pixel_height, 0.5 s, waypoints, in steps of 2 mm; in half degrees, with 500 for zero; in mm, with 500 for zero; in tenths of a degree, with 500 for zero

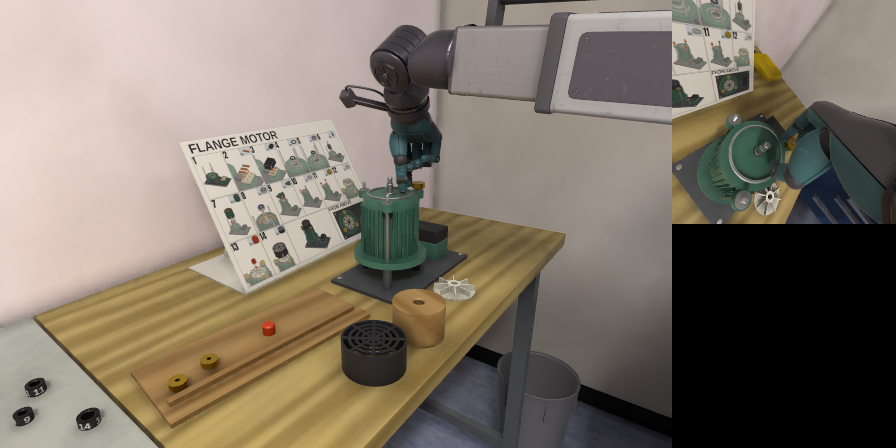R 117 188 748, -1 100 -3, 38 3 92, 14, tips 15 25 122, 16 71 123, 7 36 87, -8 32 78, -18 32 70. Base. Camera 1194, -1 33 94, 100 4 0

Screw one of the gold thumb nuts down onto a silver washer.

R411181503500500500501t500500500i498500500m500500500r500500500l500500500 B500500500
